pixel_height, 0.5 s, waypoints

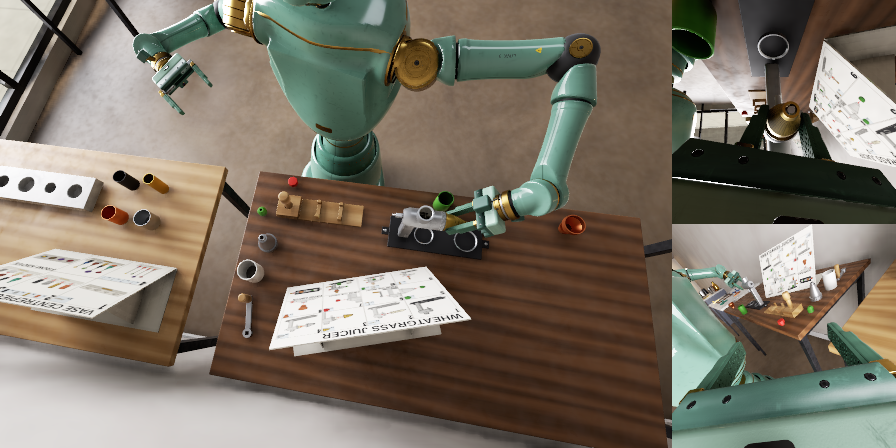R -472 771 644, 67 18 -72, -74 21 -64, 110. L 258 789 239, -73 68 -7, -15 -26 -95, 40. Base. Camera 949, -5 96 29, 100 5 0

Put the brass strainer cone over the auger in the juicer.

R193096178 L450221158501500500520
